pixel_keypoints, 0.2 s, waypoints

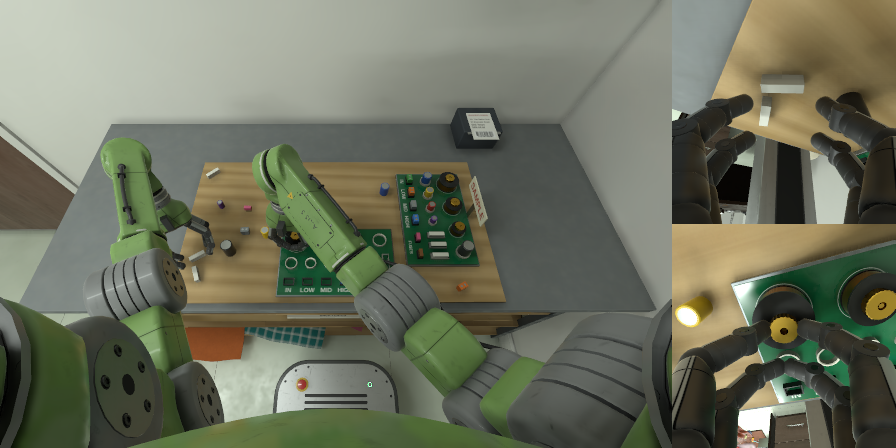R -107 42 759, -2 55 83, 98 18 -10, 19, tips 18 -17 146, 18 18 146, -18 6 142, -18 -6 142. L -348 72 746, 24 76 60, 84 -47 27, 52, tips 18 34 146, 18 -34 147, -18 -34 147, -18 34 147. Base. Head 0 60. Camera 740, 0 -50 -87

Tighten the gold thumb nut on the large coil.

R449480501450517505457526500t500510496i500486496m500498500r500502500 L330485500371532499345552501t500500500i500500500m500500500r500501500 B500500500
